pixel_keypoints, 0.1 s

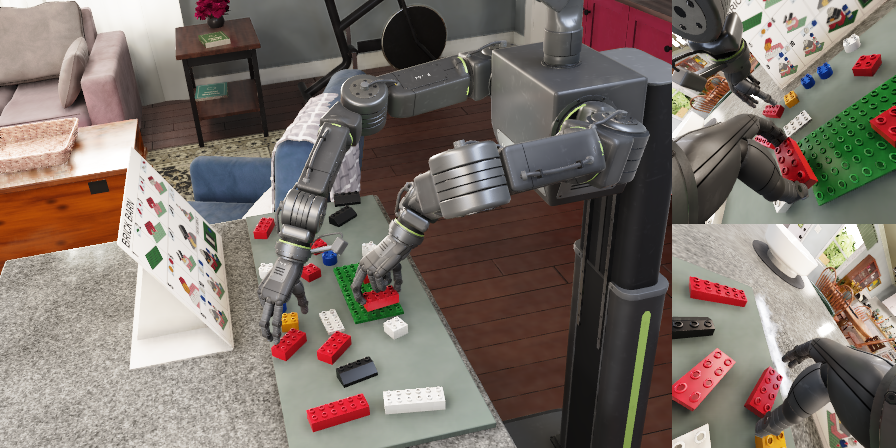R -84 176 1288, 10 86 51, -58 47 -67, 77, tips 12 -6 104, 20 84 106, 5 84 105, -8 34 55, -18 33 50. L 81 126 1337, 9 87 49, 94 -24 25, 58, tips 13 -5 105, 20 -76 105, 5 -76 105, -8 -34 49, -18 -34 44. Base. Camera 853, -9 -86 -50

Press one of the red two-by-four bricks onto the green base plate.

R440566498465628497433671498t500500500i500499500m500501500r500499500l500500499 L526491545546565540515576548t501483499i500509500m500509499r500500500l500500500 B500500500
